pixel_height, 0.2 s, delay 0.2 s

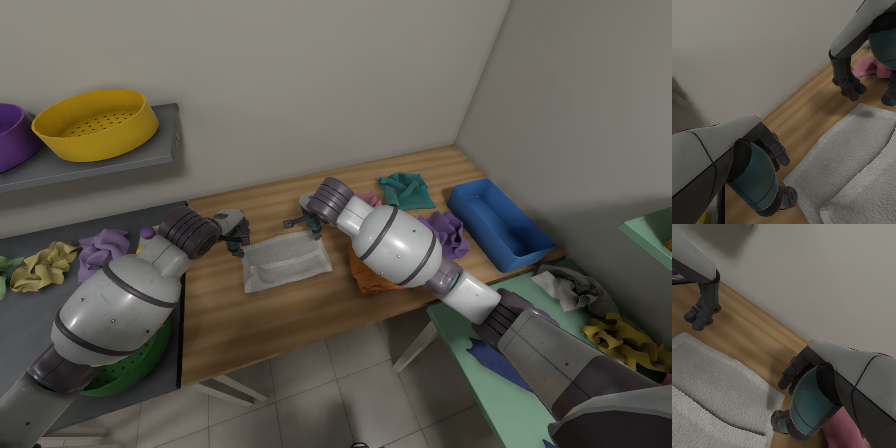R -67 632 491, 0 100 -1, -32 1 95, 35, tips 22 30 153, 30 86 155, 6 86 155. L -276 632 433, -1 100 3, 7 3 -100, 35, tips 21 -30 153, 30 -85 155, 6 -86 154. Base. Head -7 51. Camera 695, 0 78 63, 100 0 0

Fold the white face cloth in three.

R313228060t500500500i500500500m500500500 L241244059t500500500i500499500m500499499 B500500500
